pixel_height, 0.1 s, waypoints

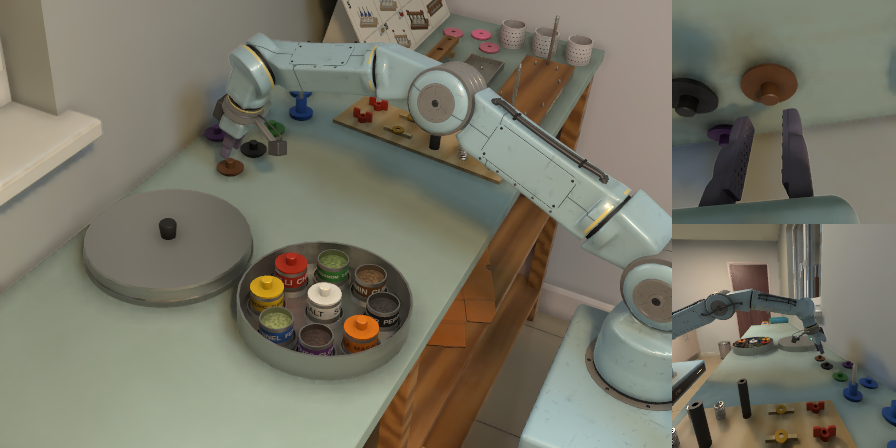R -146 870 1386, -30 94 15, -44 1 -90, 25. Camera 920, 3 59 80, 100 -5 0

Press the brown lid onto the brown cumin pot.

R228160029
